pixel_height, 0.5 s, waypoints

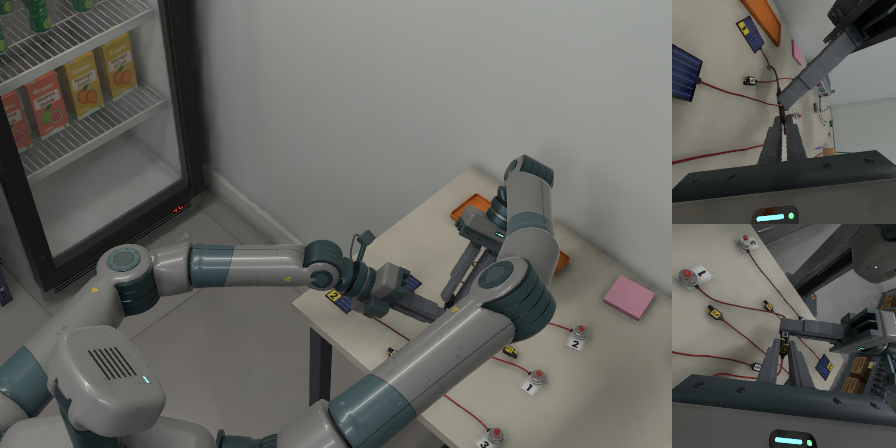R 254 1369 1022, -45 79 -41, -89 -44 14, 16. L 240 1386 980, 89 44 -13, 41 -89 -20, 8. Camera 1451, 2 75 66, 100 -3 0

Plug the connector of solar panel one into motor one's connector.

R451301080498499501484 L445316066501499500492
